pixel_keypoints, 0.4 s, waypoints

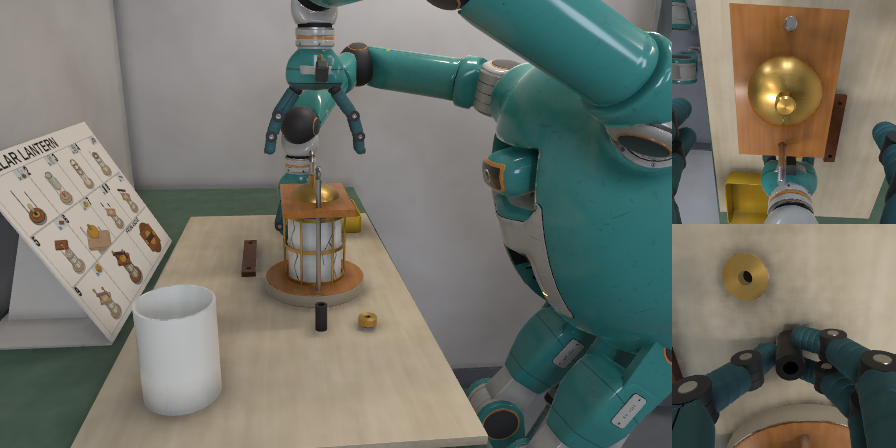R -70 37 1048, -1 95 32, 99 -3 13, 6, tips 0 -12 145, 12 13 146, -12 10 146. L -33 -129 837, -1 95 32, -99 3 -12, 126, tips 0 73 146, 12 -72 146, -12 -72 147. Base. Camera 403, 1 -95 -31

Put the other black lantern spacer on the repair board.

R464439500460525500470524499t500504498i500496498m500497499 L477287509433401508522399508t500499500i500500500m500500500
